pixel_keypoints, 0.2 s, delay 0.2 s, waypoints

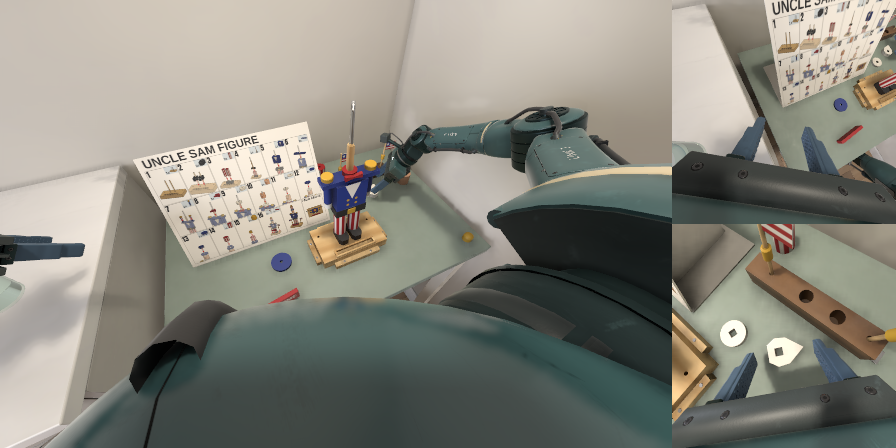R 143 -148 782, -50 42 76, 26 -76 59, 78. L -432 35 344, 11 8 99, 98 16 -12, 52. Base. Head -29 52. Camera 574, 0 -62 -78

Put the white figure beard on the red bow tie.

R562409518 L102535501240538500202525501 B500500500
